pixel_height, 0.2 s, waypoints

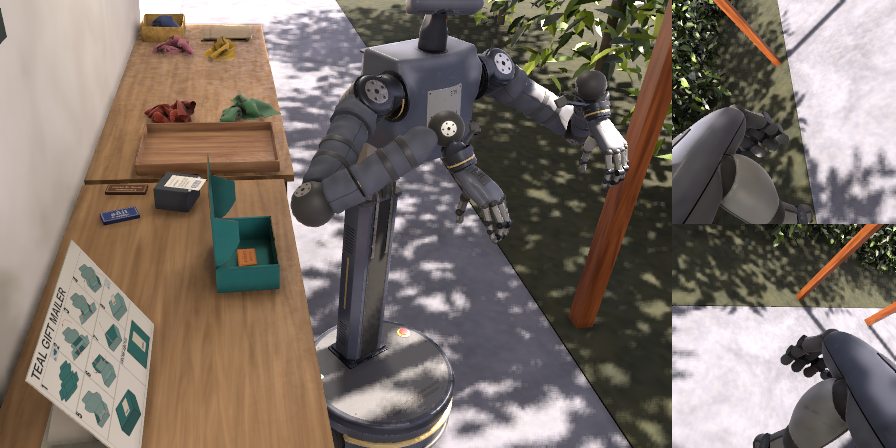R 340 696 1132, 0 100 0, 80 0 -60, 77, tips 15 1 124, 21 93 126, 4 93 125, -13 94 121, -28 94 107. L 679 698 1398, 0 100 0, -39 0 92, 68, tips 15 -5 125, 21 -88 126, 4 -88 126, -13 -89 122, -27 -90 108. Base. Camera 1062, 3 53 85, 100 -5 0

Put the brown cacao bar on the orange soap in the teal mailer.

R479225365500500500499t500501500i500500500m500500500r500500500l500500500 L594174364500500500501t500500500i500500500m500500500r500500500l500500500 B446500500
